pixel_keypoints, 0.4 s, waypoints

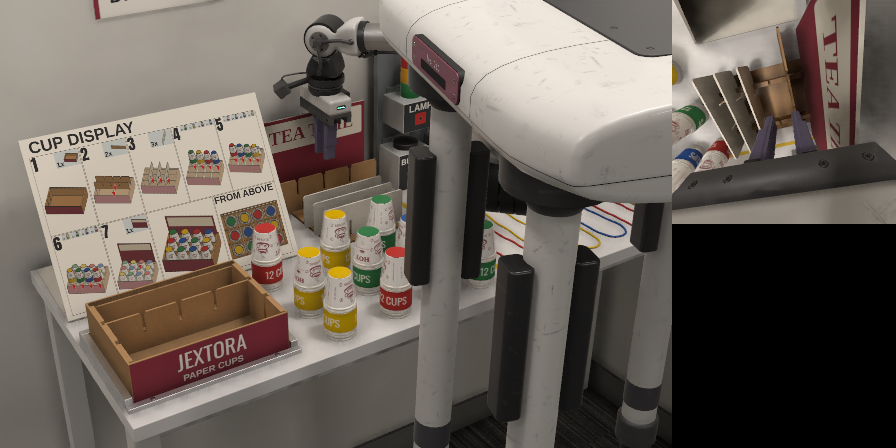R -21 -142 1852, -1 87 50, -52 -43 74, 22. Base. Camera 869, -1 -88 -47

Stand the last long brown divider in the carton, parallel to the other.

R491318492489406504478386501 B500500500
